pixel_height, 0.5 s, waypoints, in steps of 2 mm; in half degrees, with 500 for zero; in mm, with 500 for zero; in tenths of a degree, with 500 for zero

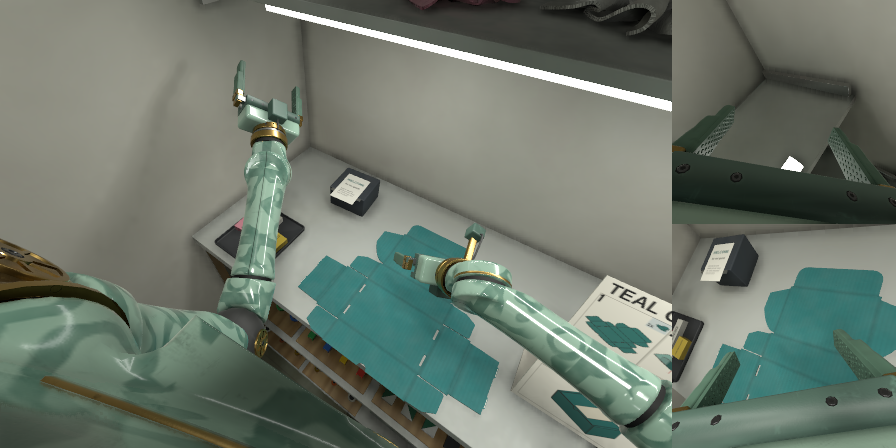R 192 549 354, -11 72 69, 97 22 -7, 110. L -136 281 620, -6 -38 92, -79 -55 -28, 110. Base. Camera 1550, 0 76 65, 100 0 0

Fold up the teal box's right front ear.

R440311479444538516500 L269081634 B500500500
